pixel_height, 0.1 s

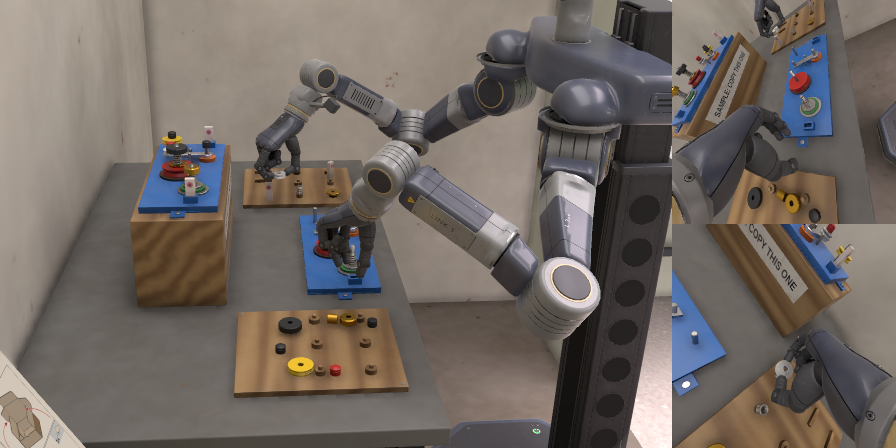R -113 637 1700, 3 100 0, -85 2 -52, 12, tips 17 28 106, 18 65 108, 6 43 64, -10 41 58, -22 41 53. L 36 626 1267, -1 100 0, 56 0 -83, 37, tips 15 -21 124, 24 -73 126, 7 -73 125, -10 -40 66, -21 -39 59. Base. Camera 693, 1 40 92, 100 -2 0

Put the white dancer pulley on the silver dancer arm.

R287185057500487496488t500503499i501494498m500501498r500500500l500501498 L350269068500516500499t500500500i500500500m500500500r500500500l500499499 B500500500
